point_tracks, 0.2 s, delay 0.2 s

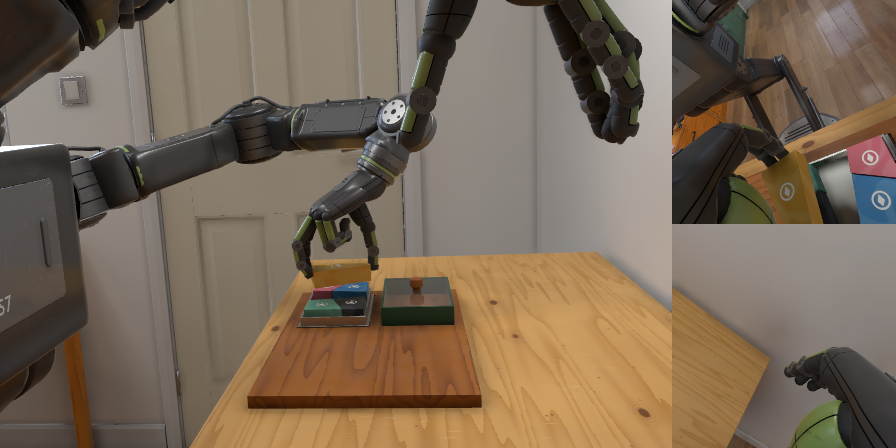R 105 -61 415, 5 98 18, 99 -3 -11, 96, tips 15 -12 123, 21 106 124, 4 106 125, -13 107 122, -28 104 102. L 6 58 979, 6 98 17, 99 -8 13, 79, tips 15 1 124, 24 -93 125, 7 -93 125, -10 -41 57, -22 -41 52. Base. Camera 324, -5 -98 -18
0: (506.0, -86.3, 0.394)
1: (411.7, 127.6, 0.421)
2: (606.2, 118.3, 0.408)
3: (0.015, -0.012, 0.123)
4: (0.021, 0.106, 0.124)
5: (0.004, 0.106, 0.125)
6: (-0.013, 0.107, 0.122)
7: (-0.028, 0.104, 0.102)
10: (333.7, 180.6, 0.959)
11: (372.7, 260.4, 0.985)
12: (304.7, 266.7, 0.973)
13: (0.015, 0.001, 0.124)
14: (0.024, -0.093, 0.125)
15: (0.007, -0.093, 0.125)
16: (-0.010, -0.041, 0.057)
17: (-0.022, -0.041, 0.052)
base: (0.000, 0.000, 0.000)

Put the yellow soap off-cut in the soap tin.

0: (505.9, -86.3, 0.393)
1: (411.6, 127.8, 0.421)
2: (606.2, 118.5, 0.408)
10: (330.8, 189.8, 0.994)
11: (363.5, 268.9, 1.009)
12: (307.5, 270.3, 1.020)
13: (0.015, -0.013, 0.125)
14: (0.023, -0.084, 0.126)
15: (0.007, -0.087, 0.125)
16: (-0.010, -0.043, 0.056)
17: (-0.021, -0.041, 0.051)
